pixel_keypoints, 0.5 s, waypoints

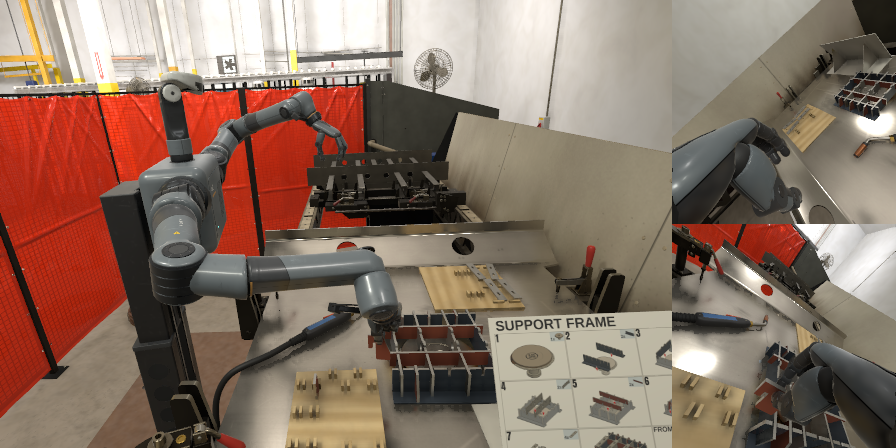R 107 265 870, 9 90 42, 30 -43 85, 0, tips 22 41 121, 25 59 124, 6 44 74, -13 40 66. L -19 -248 1379, 5 94 33, -97 -3 23, 45, tips 17 -16 123, 26 -78 125, 6 -77 125, -15 -78 121. Base. Camera 714, -5 -94 -34

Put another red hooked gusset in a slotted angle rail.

R569610482570678481578669478t501507497i499493498m500500500r500500500 L492349500t500500500i500499500m500500500r500500500 B500500500
